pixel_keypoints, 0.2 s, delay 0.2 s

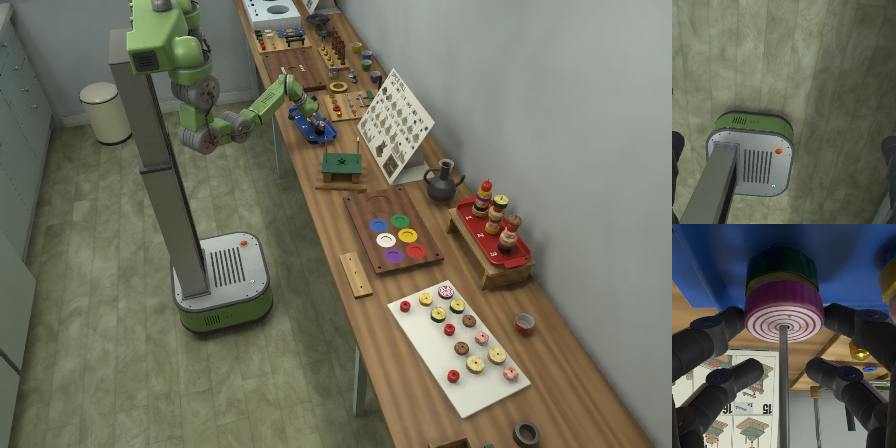R -62 -440 2153, 52 41 75, -42 -64 64, 43, tips 18 -29 146, 18 30 147, -18 21 145, -18 -22 145. L -693 -846 2437, 0 70 71, 93 -27 26, 126, tips 18 74 147, 18 -74 147, -18 -74 147, -18 74 147. Base. Camera 2141, 0 -70 -71

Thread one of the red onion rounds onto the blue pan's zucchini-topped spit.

R469323502489355500481341504t500497500i500503500m500503500r500497500 L353203500 B500500500
